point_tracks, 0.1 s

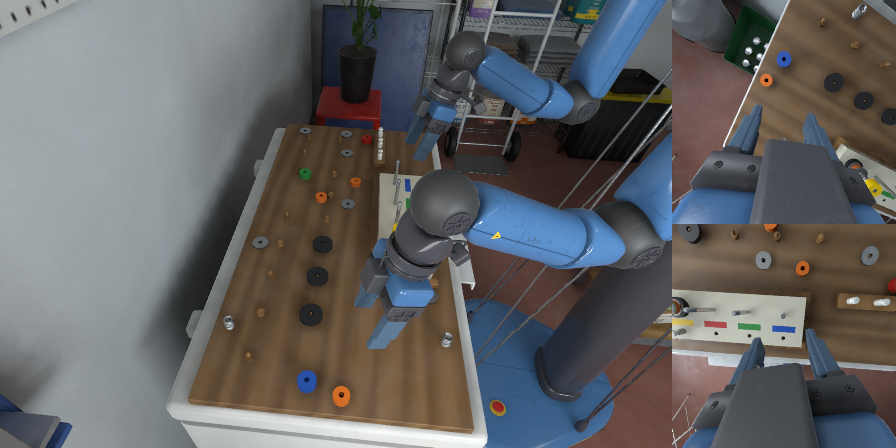R 186 -179 916, -31 72 62, -15 -68 72, 60. L 52 140 575, -31 73 60, -21 -67 71, 60. Base. Camera 654, 2 -73 -69
0: (439.7, 98.5, 0.841)
1: (420.3, 155.4, 0.887)
2: (410.1, 136.7, 0.944)
10: (404.6, 263.8, 0.503)
11: (363.4, 297.0, 0.604)
12: (378.6, 343.4, 0.547)
base: (0.000, 0.000, 0.000)

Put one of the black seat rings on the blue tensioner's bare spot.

0: (441.1, 98.0, 0.840)
1: (421.4, 154.9, 0.886)
2: (411.3, 136.3, 0.943)
10: (406.9, 263.1, 0.502)
11: (365.0, 296.5, 0.603)
12: (380.4, 342.9, 0.546)
base: (0.021, -0.002, 0.045)
